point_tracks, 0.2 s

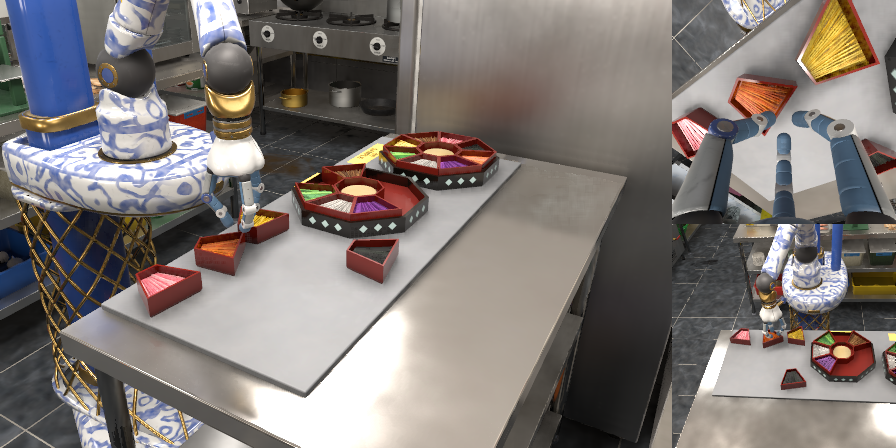R -160 -8 1037, 0 89 45, 100 1 -3, 23, tips 0 -19 147, 17 10 147, -17 10 147. Base. Camera 549, 0 -89 -45
0: (233.8, 150.5, 0.982)
1: (226.6, 217.9, 1.038)
2: (252.0, 218.3, 1.036)
3: (0.000, -0.019, 0.147)
4: (0.017, 0.010, 0.147)
5: (-0.017, 0.010, 0.147)
base: (0.000, 0.000, 0.000)

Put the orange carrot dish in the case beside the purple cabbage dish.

0: (232.0, 152.9, 0.979)
1: (224.6, 220.6, 1.033)
2: (250.1, 221.1, 1.032)
4: (0.017, 0.009, 0.147)
5: (-0.017, 0.009, 0.147)
